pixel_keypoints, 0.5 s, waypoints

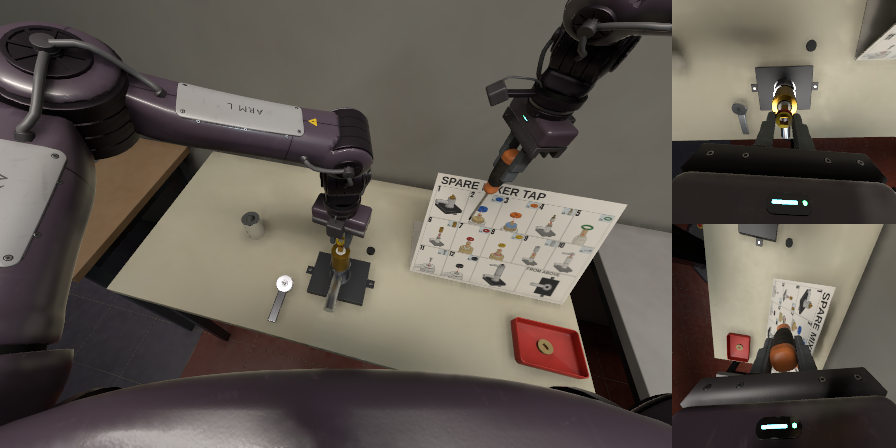R 321 -105 501, 0 57 82, -2 -82 57, 29. L 11 37 608, -1 57 82, 93 30 -20, 23. Base. Head 0 55. Camera 735, 0 -57 -82

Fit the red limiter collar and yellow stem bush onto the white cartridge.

R708329500669422517665410484 L505481521507530521499525513 B500500500
